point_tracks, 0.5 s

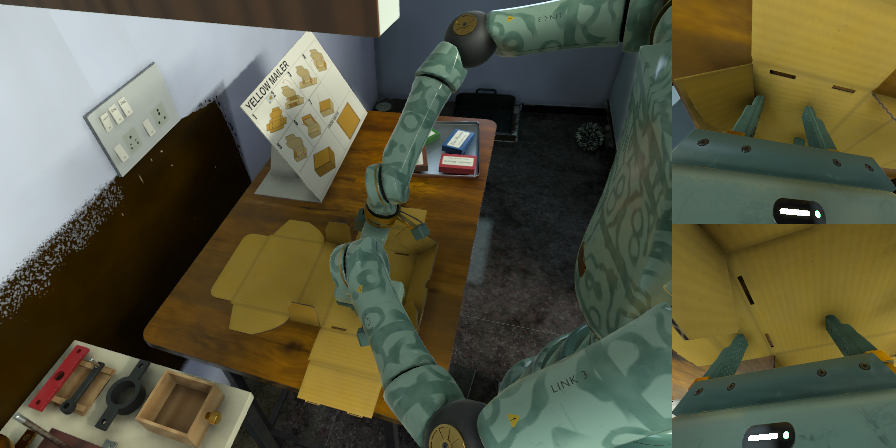R 77 65 945, -8 66 75, -32 69 -65, 109. L 76 168 833, 19 51 84, -94 -14 30, 55. Base. Camera 730, -13 -71 -70
0: (379.4, 215.8, 0.855)
1: (378.6, 232.1, 0.986)
2: (362.6, 276.8, 0.903)
10: (366.9, 287.7, 0.732)
11: (356.3, 308.1, 0.844)
12: (394.7, 316.0, 0.822)
base: (0.000, 0.000, 0.000)

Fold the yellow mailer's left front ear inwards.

0: (379.6, 221.1, 0.865)
1: (378.8, 236.2, 0.997)
2: (363.4, 281.3, 0.913)
10: (355.5, 274.3, 0.731)
11: (346.5, 297.7, 0.842)
12: (384.9, 305.2, 0.819)
